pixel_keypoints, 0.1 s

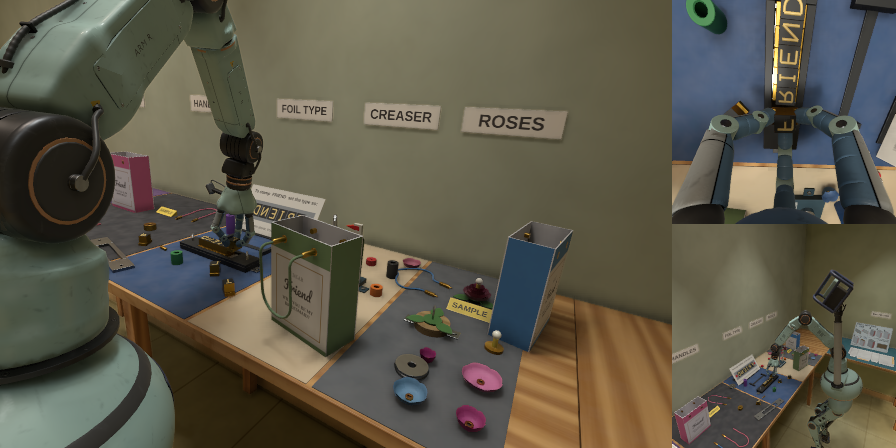R -261 43 914, -19 89 41, 84 -8 54, 20, tips 0 -18 146, 17 11 146, -12 9 144. Base. Camera 396, 5 -95 -31

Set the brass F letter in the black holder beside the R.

R401461502393527507403524498t501514493i486486491m507497496 B500500500
